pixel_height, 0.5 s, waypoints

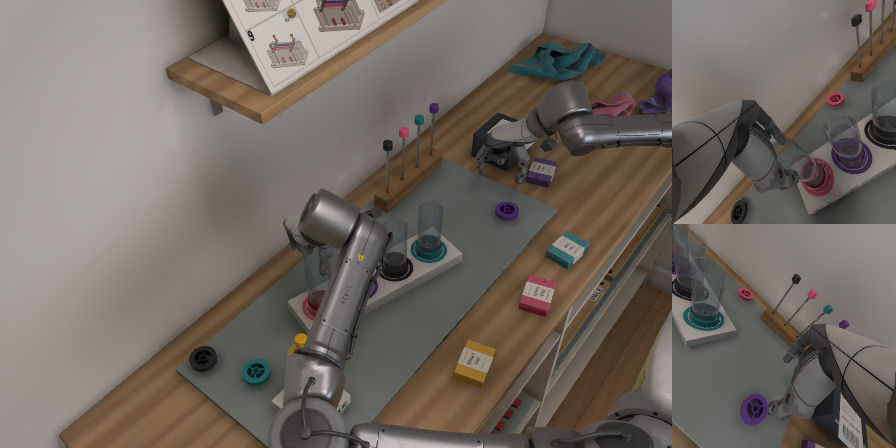R 308 949 1125, 0 100 0, -87 0 49, 45, tips 12 9 134, 16 93 136, 7 47 80, -11 43 71. L -93 902 851, 1 100 3, 50 2 -87, 29, tips 13 -18 134, 16 -78 135, 7 -48 68, -11 -46 60. Base. Camera 1084, -4 69 72, 100 6 0

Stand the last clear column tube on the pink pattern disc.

R499173135t500500500i500500500m500500500r500500499 L316265156500500502485t499483497i502516497m500500500r500501500 B500500500
